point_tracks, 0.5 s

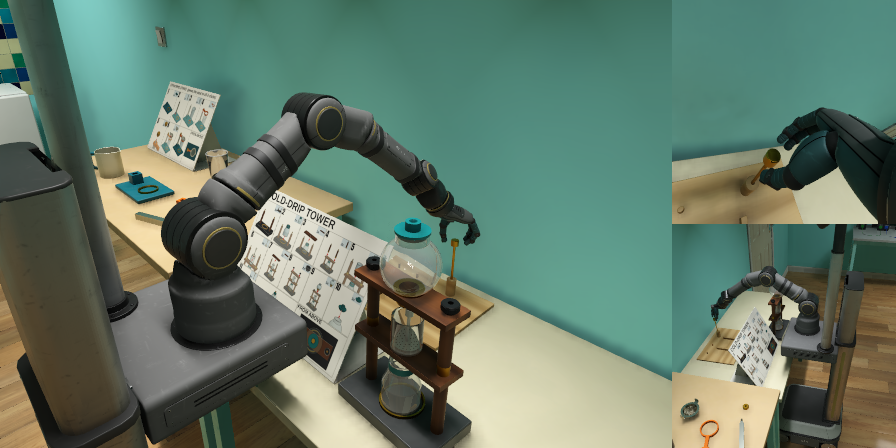R 287 35 1153, 2 74 67, 100 1 -5, 39, tips 13 14 105, 18 65 105, 4 65 105. Base. Camera 708, -1 -90 -44
0: (462.3, 198.5, 1.073)
1: (442.3, 237.2, 1.155)
2: (467.0, 237.6, 1.152)
3: (0.013, 0.014, 0.105)
4: (0.018, 0.065, 0.105)
5: (0.004, 0.065, 0.105)
base: (0.000, 0.000, 0.000)

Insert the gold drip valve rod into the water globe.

0: (461.6, 201.7, 1.079)
1: (444.3, 240.0, 1.161)
2: (463.8, 240.3, 1.159)
3: (0.013, 0.022, 0.105)
4: (0.018, 0.060, 0.105)
5: (0.004, 0.060, 0.105)
